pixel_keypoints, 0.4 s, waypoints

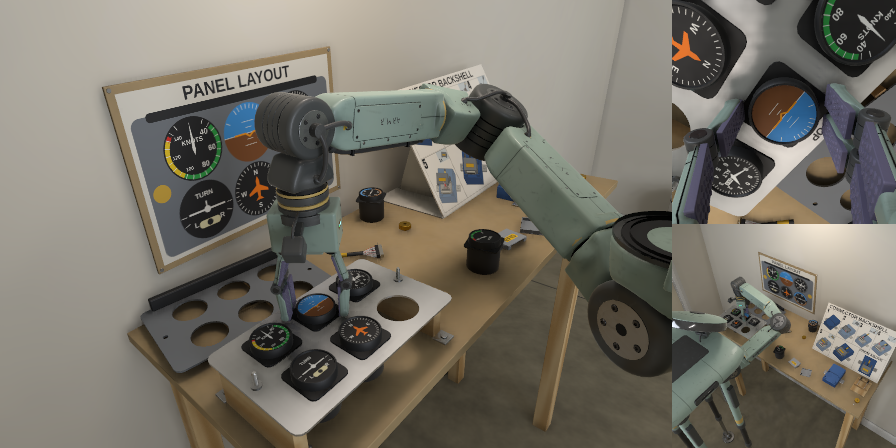R -28 107 612, 7 89 45, -99 1 15, 65. Base. Camera 459, -7 -89 -45

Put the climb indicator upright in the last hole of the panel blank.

R476445499516566498452565500 B499500500
